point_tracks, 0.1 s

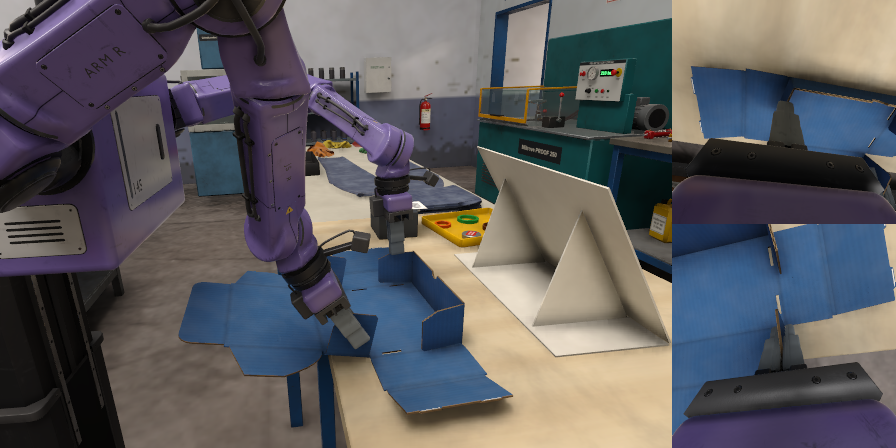R 32 170 658, 54 78 33, 18 28 -94, 7. L 126 49 890, 11 94 32, 17 30 -94, 0. Base. Camera 413, -4 -95 -31
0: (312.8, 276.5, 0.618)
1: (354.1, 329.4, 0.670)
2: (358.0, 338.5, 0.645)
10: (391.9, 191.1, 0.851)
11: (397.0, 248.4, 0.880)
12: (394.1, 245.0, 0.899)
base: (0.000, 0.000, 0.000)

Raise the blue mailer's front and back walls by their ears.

0: (343.4, 262.0, 0.622)
1: (363.5, 325.3, 0.673)
2: (367.1, 333.5, 0.650)
10: (393.4, 192.9, 0.853)
11: (398.3, 250.4, 0.881)
12: (394.9, 246.4, 0.903)
